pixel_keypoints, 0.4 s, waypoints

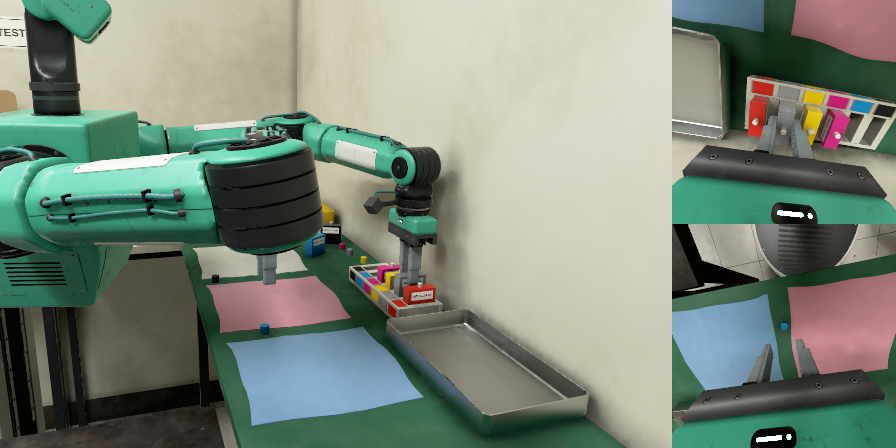R -118 83 941, -2 97 25, -34 -24 91, 34. L 140 97 1068, -3 97 23, -34 -23 91, 21. Base. Camera 428, 2 -97 -25

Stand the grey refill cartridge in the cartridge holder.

R429468501434579500427564500 L575492503567578500576587505 B500500500
